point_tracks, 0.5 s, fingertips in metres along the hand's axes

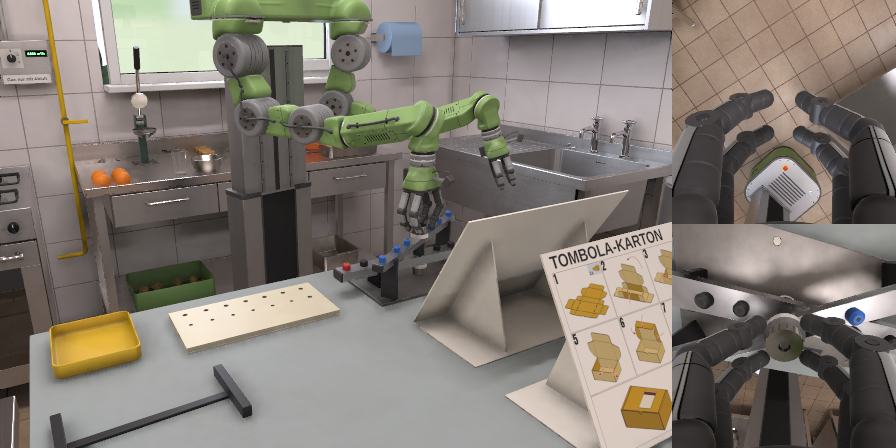R 205 4 1342, 1 95 30, -73 22 -64, 28, tips 18 -22 146, 18 22 146, -18 22 146, -18 -22 146. L 537 -132 1745, 35 90 25, -8 30 -95, 18, tips 18 17 146, 18 -17 147, -18 -17 147, -18 17 147. Base. Camera 554, -1 -95 -31
0: (421.0, 176.3, 1.305)
1: (425.5, 222.4, 1.357)
2: (413.0, 226.7, 1.326)
3 thumb: (0.018, -0.022, 0.146)
4 index: (0.018, 0.022, 0.146)
5 middle: (-0.018, 0.022, 0.146)
6 ring: (-0.018, -0.022, 0.146)
10: (494.3, 145.8, 1.714)
11: (505.9, 182.7, 1.727)
12: (503.5, 180.0, 1.763)
13 thumb: (0.018, 0.017, 0.146)
14 index: (0.018, -0.017, 0.147)
15 middle: (-0.018, -0.017, 0.147)
16 ring: (-0.018, 0.017, 0.147)
base: (0.000, 0.000, 0.000)

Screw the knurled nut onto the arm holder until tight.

0: (420.8, 176.3, 1.305)
1: (423.7, 222.6, 1.356)
2: (414.4, 226.5, 1.328)
3 thumb: (0.018, -0.018, 0.146)
4 index: (0.018, 0.017, 0.146)
5 middle: (-0.018, 0.018, 0.146)
6 ring: (-0.018, -0.018, 0.146)
10: (494.2, 145.8, 1.714)
11: (505.9, 182.7, 1.727)
12: (503.4, 180.0, 1.763)
15 middle: (-0.018, -0.016, 0.146)
16 ring: (-0.018, 0.016, 0.147)
